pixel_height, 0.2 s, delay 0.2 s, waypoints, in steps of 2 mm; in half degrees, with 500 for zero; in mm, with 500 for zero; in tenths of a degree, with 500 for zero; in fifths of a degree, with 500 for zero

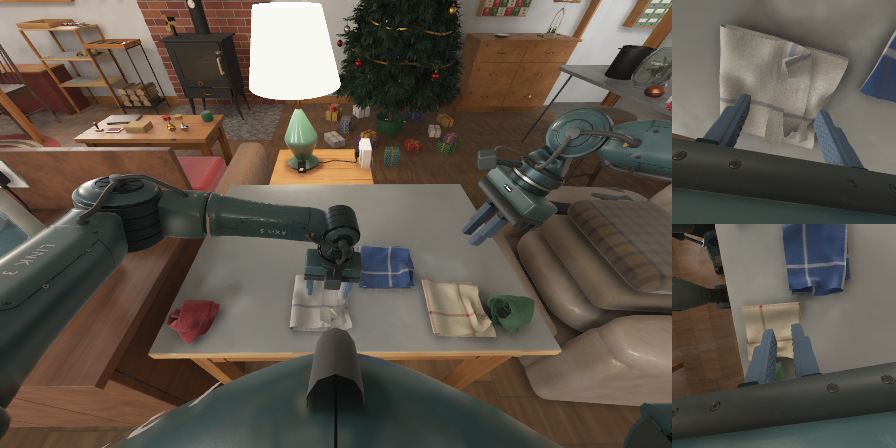R 264 349 321, -34 94 -3, -9 0 100, 18. L -18 509 294, -12 99 0, 99 12 1, 70. Base. Head 0 45. Camera 1319, 0 71 71, 100 0 0

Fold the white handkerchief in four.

R472233485 L314279408500500487500 B501499500 E500501
